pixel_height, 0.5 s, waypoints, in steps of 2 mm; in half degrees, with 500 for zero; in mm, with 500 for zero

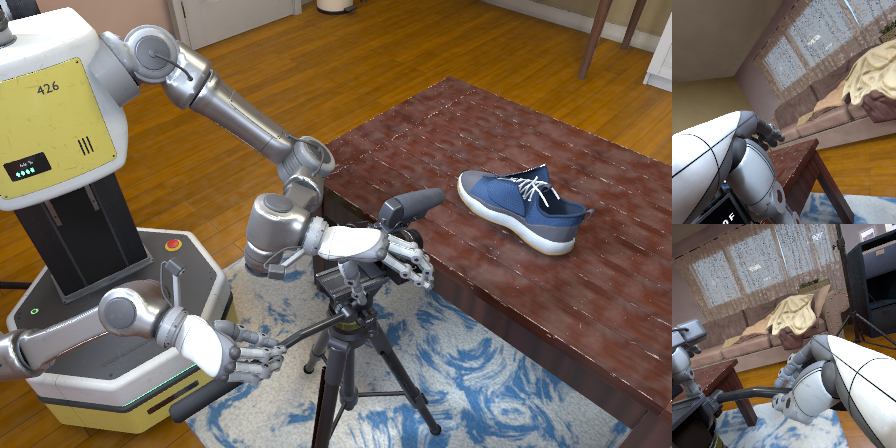R -115 715 476, 79 54 29, 46 -20 -86, 7, tips 17 40 134, 24 64 135, 7 64 135, -11 60 132. L 83 673 558, 56 80 -21, -80 59 11, 104, tips 8 17 130, 25 -112 135, 6 -113 135, -11 -113 131. Camera 1331, -1 68 73, 100 2 0

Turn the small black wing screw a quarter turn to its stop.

R271350307500500500493t500500500i500500500m500500500r500500500 L393291328500501498484t503481504i500508501m500508500r500508500
